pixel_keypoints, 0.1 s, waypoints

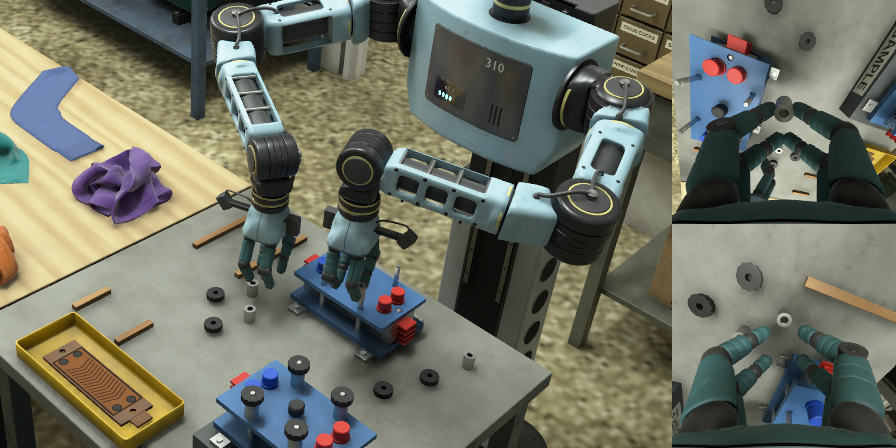R -116 76 1707, -9 81 58, 39 -51 77, 28, tips 19 -22 131, 19 22 131, -19 22 131, -19 -22 131. L 19 90 1554, -9 81 57, -39 50 -77, 13, tips 19 15 131, 19 -15 131, -19 -6 127, -19 6 127. Base. Camera 1125, 9 -81 -58

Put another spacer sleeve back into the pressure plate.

R433478500424577501434557499t500500500i500500500m500500500r500502500 L522472516511574519517562513t500491496i500515494m500505498r500495498 B500501500
